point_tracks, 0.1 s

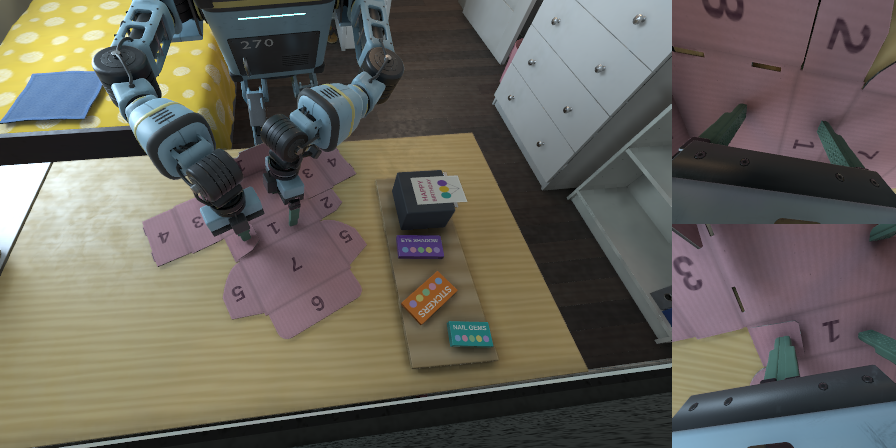R -211 24 713, -1 52 85, 86 -43 27, 0. L -130 -48 770, -14 57 81, 48 76 -45, 99. Base. Camera 653, 2 -52 -86
0: (228.9, 203.6, 0.611)
1: (239.7, 235.5, 0.710)
2: (247.8, 231.7, 0.716)
10: (283.4, 169.6, 0.673)
11: (293.0, 221.8, 0.743)
12: (273.7, 186.8, 0.797)
base: (0.000, 0.000, 0.000)

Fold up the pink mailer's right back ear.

0: (211.8, 197.2, 0.581)
1: (222.9, 232.7, 0.679)
2: (236.6, 226.3, 0.688)
10: (283.7, 166.8, 0.673)
11: (293.3, 217.8, 0.746)
12: (274.6, 185.6, 0.795)
